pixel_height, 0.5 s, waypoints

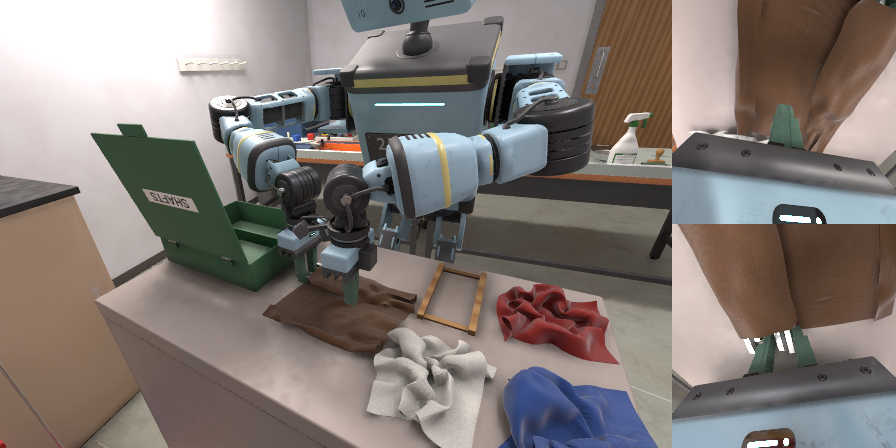R -85 404 578, 0 100 0, -56 0 -83, 26. L 10 369 449, 1 100 0, 48 0 88, 0. Base. Camera 420, -2 44 90, 100 5 0

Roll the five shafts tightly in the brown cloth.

R307272016501500500488 L350296051
